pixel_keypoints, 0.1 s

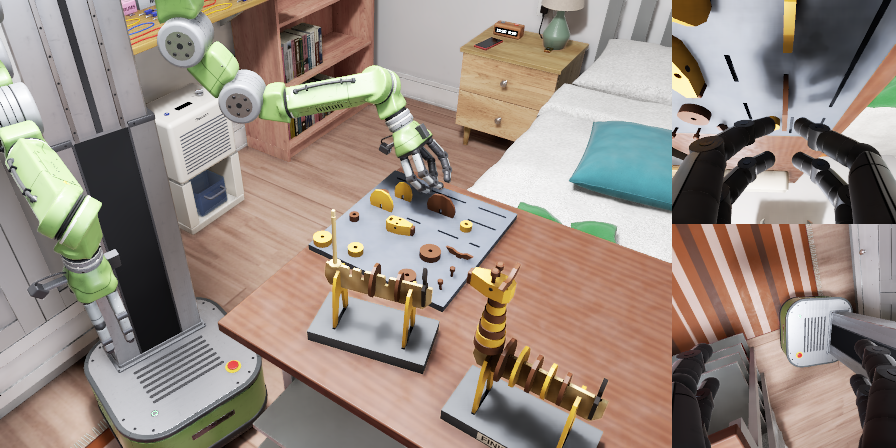R -420 155 1053, -12 66 74, -62 -64 47, 126, tips 18 -74 147, 18 74 147, -18 74 147, -18 -74 147. L 228 -94 1340, 53 83 17, 59 -50 63, 16, tips 18 16 147, 18 -16 146, -18 -16 146, -18 16 146. Base. Camera 855, -3 -79 -62

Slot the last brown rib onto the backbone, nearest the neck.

R252568500283672500248586500t500500500i500500500m500500500r500500501 L571375503602435503595446503i500500500m500500500r500500500
